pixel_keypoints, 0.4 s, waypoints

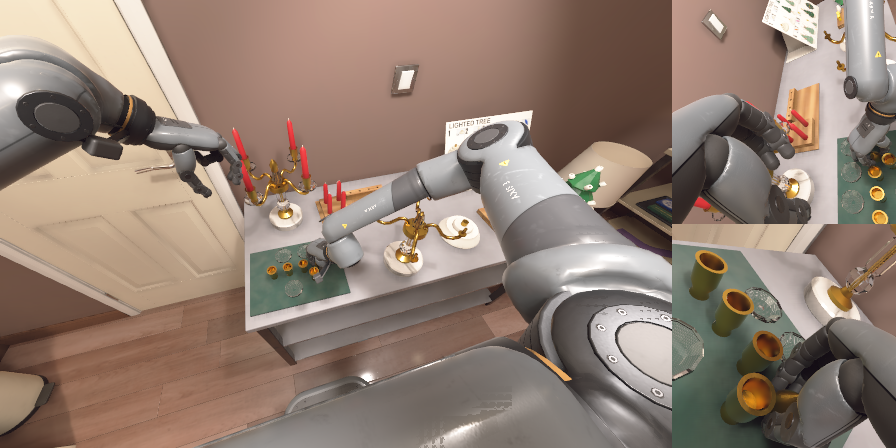R -59 135 745, -2 63 77, -65 -59 47, 20, tips 17 28 124, 25 63 125, 6 65 125, -13 40 66. L -223 -79 430, 0 63 78, -71 55 -44, 39, tips 17 -19 124, 26 -75 125, 6 -75 125, -13 -40 67. Base. Head -16 50. Camera 689, 0 -64 -77

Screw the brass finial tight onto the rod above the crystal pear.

R480529500483562505480555495t501513496i500496499m500493497r500500497 L351346500368449497400426503t500500500i500500500m500500500r500500500 B500500500 E500500
